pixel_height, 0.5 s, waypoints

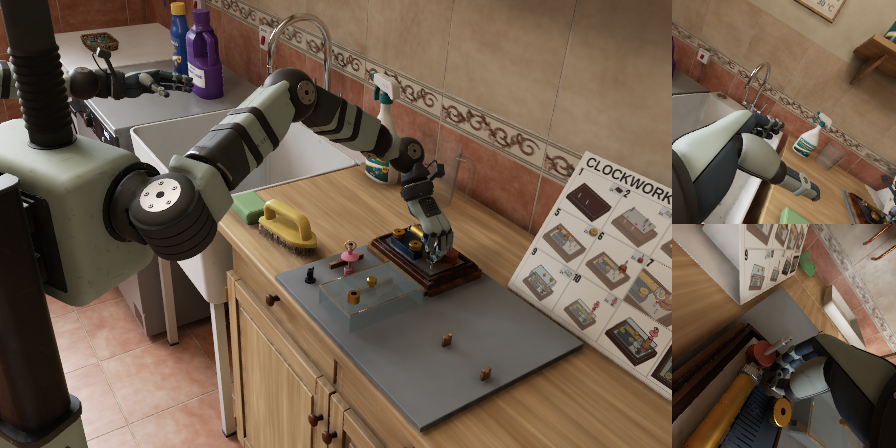R 216 698 1080, 3 100 3, 49 1 -87, 5, tips 12 29 104, 19 46 105, 5 47 105, -9 36 47. L -342 490 1414, 93 15 -33, -33 0 -94, 81, tips 13 10 103, 18 -89 104, 3 -89 105, -11 -90 102. Base. Camera 761, 2 51 86, 100 -3 0

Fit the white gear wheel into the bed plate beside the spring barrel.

R433255056500500500495t501509498i499496499m500493497r500500499 L177087271 B500500500
